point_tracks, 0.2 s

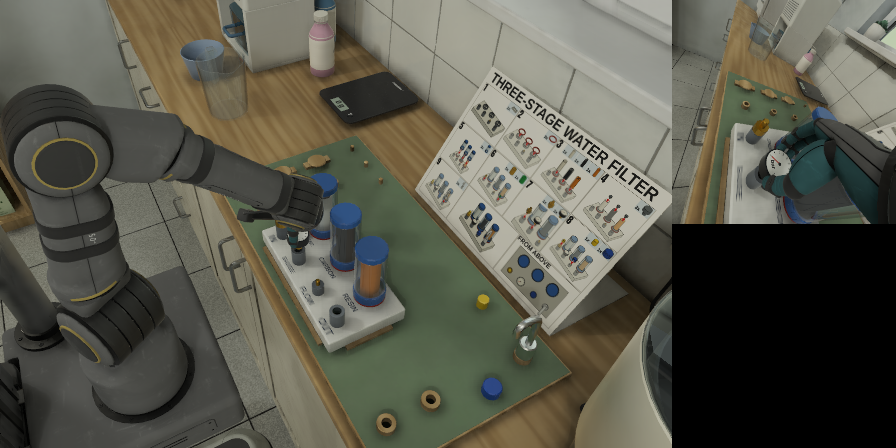R -68 17 960, -13 67 73, 21 -71 68, 32, tips 13 17 105, 19 61 105, 3 62 105. Base. Camera 822, -1 -69 -72
0: (302.1, 183.6, 0.872)
1: (292.7, 243.5, 0.942)
2: (300.3, 222.3, 0.978)
3: (0.013, 0.017, 0.105)
4: (0.019, 0.061, 0.105)
5: (0.003, 0.062, 0.105)
base: (0.000, 0.000, 0.000)

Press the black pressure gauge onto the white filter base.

0: (301.8, 185.2, 0.875)
1: (293.5, 241.8, 0.950)
2: (298.9, 226.5, 0.976)
3: (0.015, 0.043, 0.096)
4: (0.017, 0.043, 0.100)
5: (0.004, 0.052, 0.102)
